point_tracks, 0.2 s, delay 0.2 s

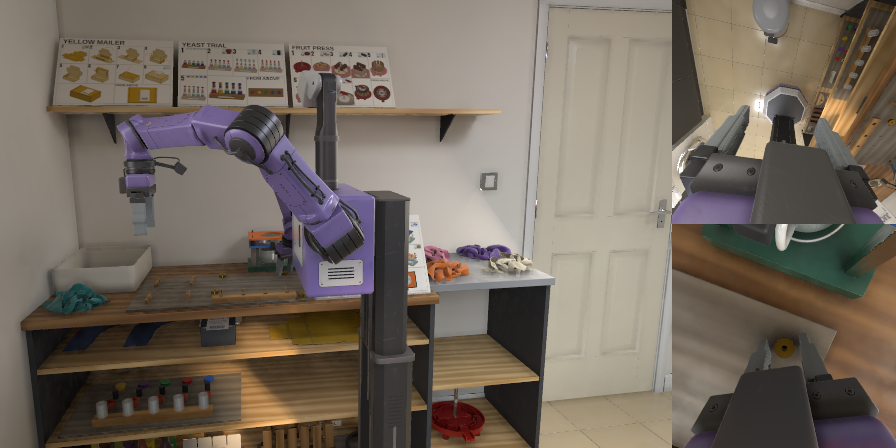R -208 186 2027, -21 88 42, 76 -12 64, 42. L -447 4 1179, 0 98 17, -18 -17 97, 94. Base. Camera 1417, 0 -98 -17
0: (288.5, 243.5, 1.977)
1: (276.8, 270.8, 2.007)
2: (289.6, 268.0, 2.047)
10: (139.8, 173.3, 1.158)
11: (147.7, 220.8, 1.234)
12: (138.7, 229.3, 1.123)
base: (0.000, 0.000, 0.000)

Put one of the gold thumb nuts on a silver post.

0: (288.5, 243.9, 1.975)
1: (276.8, 271.2, 2.006)
2: (289.5, 268.4, 2.046)
10: (139.7, 173.4, 1.157)
11: (147.5, 220.9, 1.233)
12: (138.6, 229.5, 1.123)
